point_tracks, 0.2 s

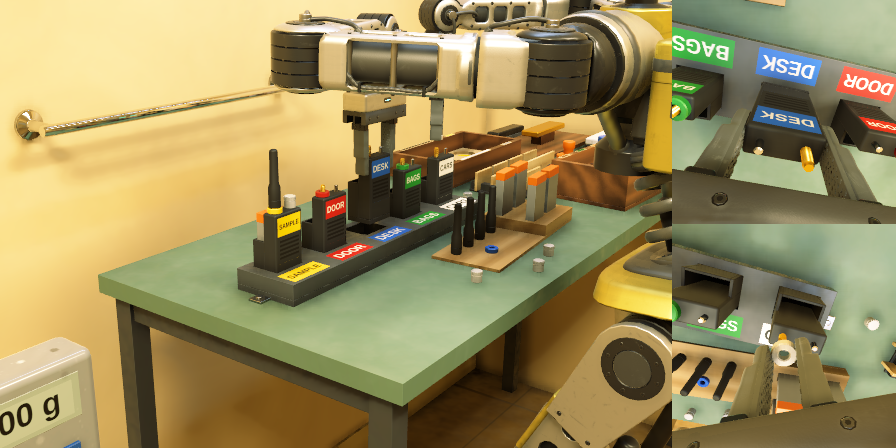R 182 -167 1534, 0 95 30, 17 -30 94, 21. L 63 -98 1380, 1 96 29, -63 23 -74, 58. Base. Camera 1276, 0 -95 -31
0: (437.7, 64.3, 1.498)
1: (434.8, 133.2, 1.515)
2: (436.1, 128.8, 1.553)
10: (374.3, 89.1, 1.345)
11: (359.2, 167.1, 1.351)
12: (387.5, 158.6, 1.409)
base: (0.000, 0.000, 0.000)

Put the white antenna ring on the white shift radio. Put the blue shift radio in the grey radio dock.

0: (437.9, 64.3, 1.497)
1: (435.3, 132.2, 1.523)
2: (435.9, 130.0, 1.543)
10: (370.3, 91.8, 1.350)
11: (357.0, 168.8, 1.362)
12: (381.3, 161.1, 1.412)
